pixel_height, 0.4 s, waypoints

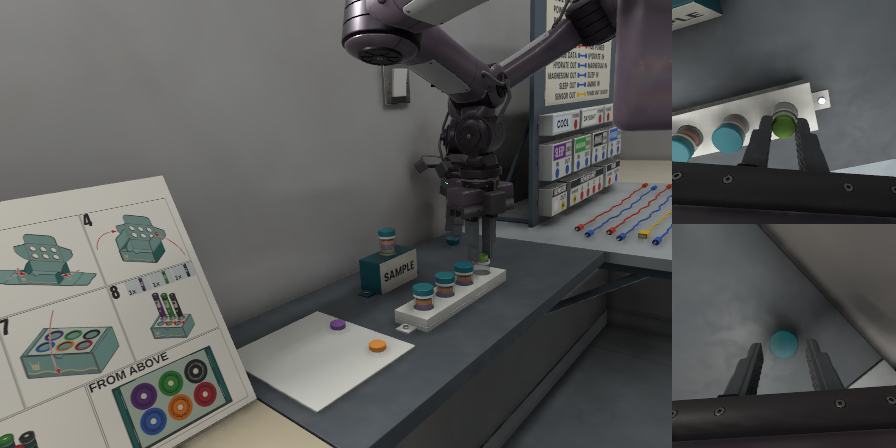R 250 286 1055, -11 99 0, -7 0 100, 42. L 237 265 800, 0 100 0, 90 0 43, 23. Base. Camera 324, -2 23 97, 100 9 0

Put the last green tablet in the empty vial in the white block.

R452227038 L480253056500500500515 B500500500
